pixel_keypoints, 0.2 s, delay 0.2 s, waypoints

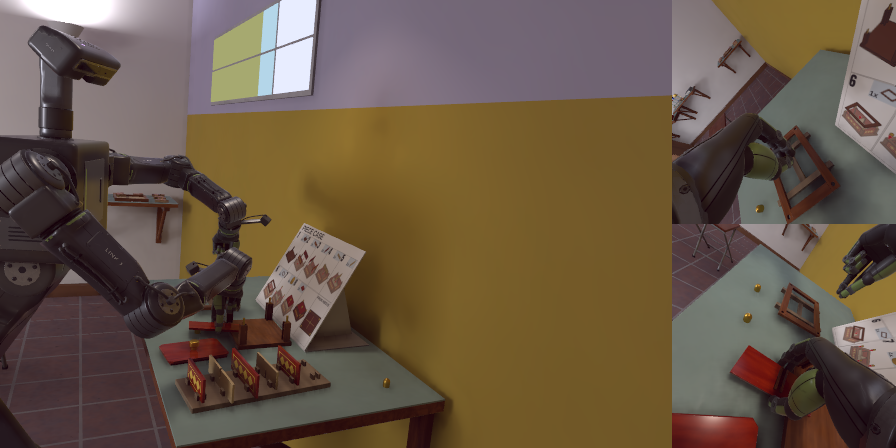R -318 270 1375, -16 98 12, -26 -16 95, 45, tips 15 16 124, 24 76 126, 6 76 125, -10 40 59, -21 40 54. L -329 134 1577, -11 98 16, 27 18 -95, 0, tips 15 -41 124, 23 -50 125, 7 -50 125, -10 -41 61, -21 -40 55. Base. Camera 535, 10 -98 -15

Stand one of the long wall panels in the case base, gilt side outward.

R388579499382648504381638494t501512499i500494499m500494499r499500499l500501498 L396506500394564500393562500t500496499i499502499m499503498r500500500l500500500 B500500500
